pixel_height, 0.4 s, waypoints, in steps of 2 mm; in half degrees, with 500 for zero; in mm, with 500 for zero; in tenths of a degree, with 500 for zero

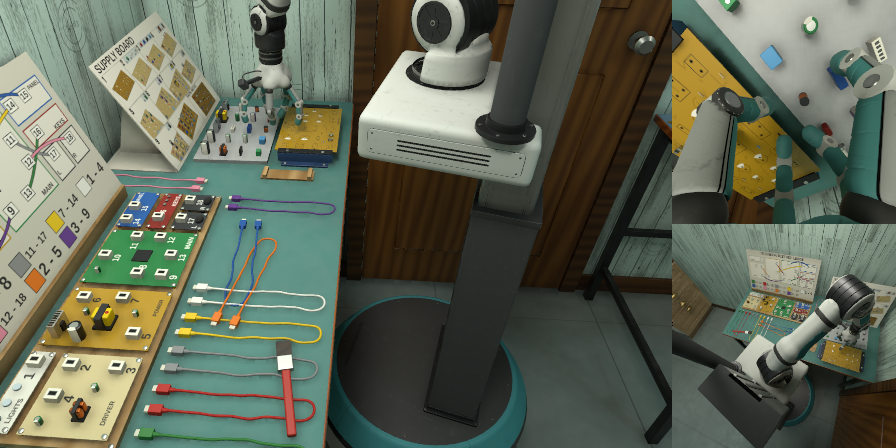R -160 617 1243, -1 100 -1, 7 1 100, 37, tips 0 -28 146, 74 -24 147, 17 23 146, -13 18 147, -66 -21 147. Base. Camera 1461, 1 62 78, 100 -1 0

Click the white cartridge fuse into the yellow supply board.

R273094423501533500499t500501501i500500500m500500500r501500499l501500500
